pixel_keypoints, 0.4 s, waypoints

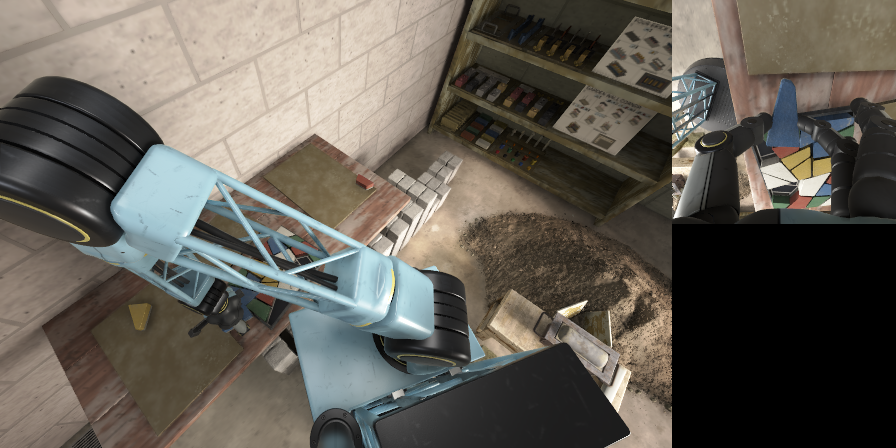R -321 301 893, -3 50 87, -69 -63 34, 31, tips 0 -27 176, 30 95 176, 0 27 178, -30 98 175. Base. Camera 1024, 0 -52 -85

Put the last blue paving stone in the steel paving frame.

R423605536436624537427616526t500515494i500500500m500477492r500500500
